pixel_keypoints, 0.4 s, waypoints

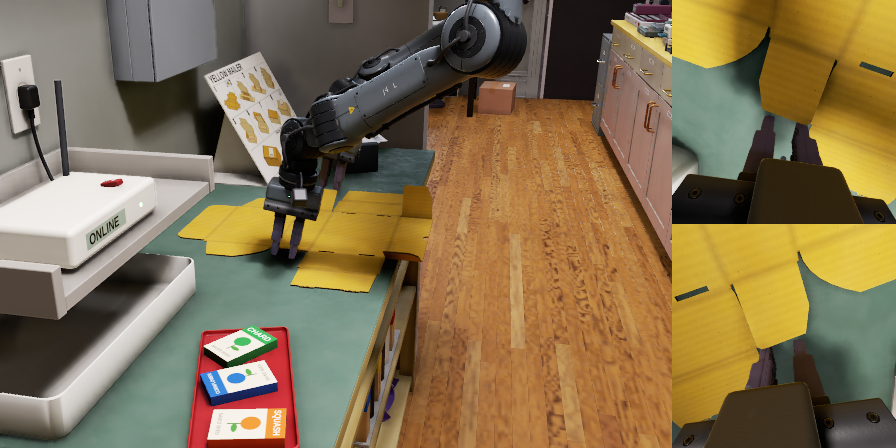R -13 -91 1662, -18 89 43, -93 -30 22, 22. L -93 44 1312, -20 91 36, 98 22 -2, 22. Base. Camera 1350, 0 -93 -36

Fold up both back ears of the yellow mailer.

R493352471499433467479428470 L457407522466501522441497523 B500500500
